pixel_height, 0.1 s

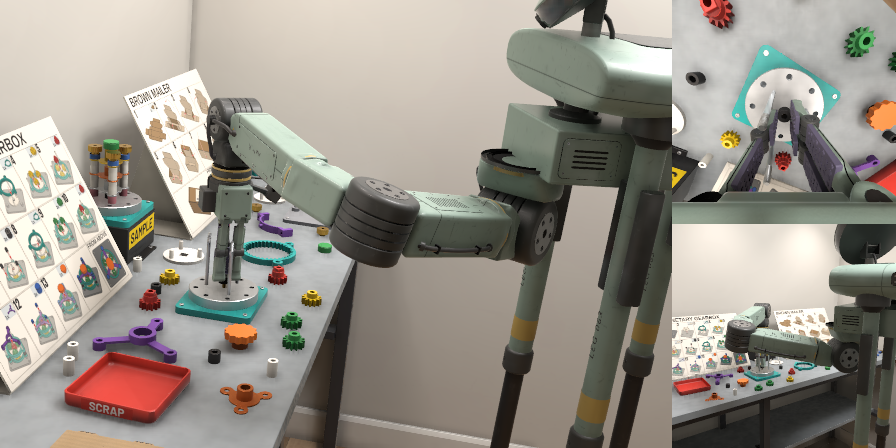R -126 537 1349, 0 100 -1, 36 -1 -93, 16. Base. Camera 600, 3 31 95, 99 -10 0

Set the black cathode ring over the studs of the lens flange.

R223268060501500500496 B500500500
